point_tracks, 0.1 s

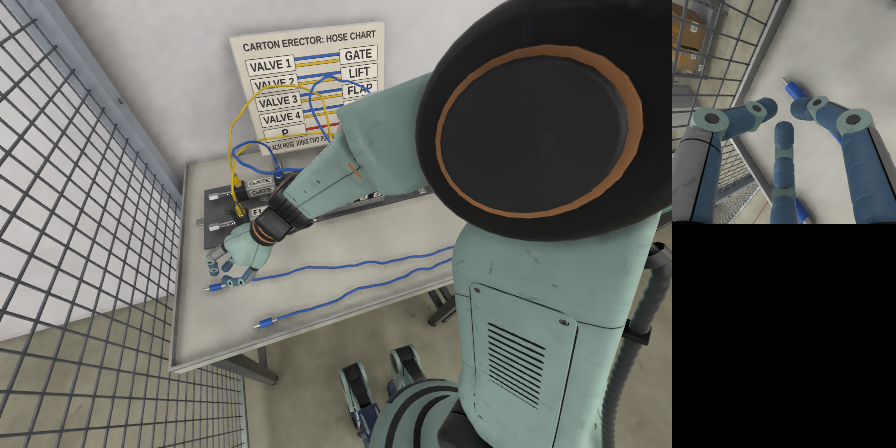R -245 104 531, -70 57 43, 66 28 70, 14, tips 0 -15 147, 13 8 146, -13 8 146. Base. Head -17 53. Camera 553, 0 -60 -80
0: (253.1, 241.3, 0.479)
1: (214.6, 269.8, 0.519)
2: (229.9, 272.0, 0.542)
3: (0.000, -0.015, 0.147)
4: (0.013, 0.008, 0.146)
5: (-0.013, 0.008, 0.146)
base: (0.000, 0.000, 0.000)
head: (-0.297, 0.923)

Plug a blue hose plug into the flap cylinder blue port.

0: (252.6, 248.7, 0.494)
1: (214.7, 275.1, 0.534)
2: (229.6, 277.4, 0.557)
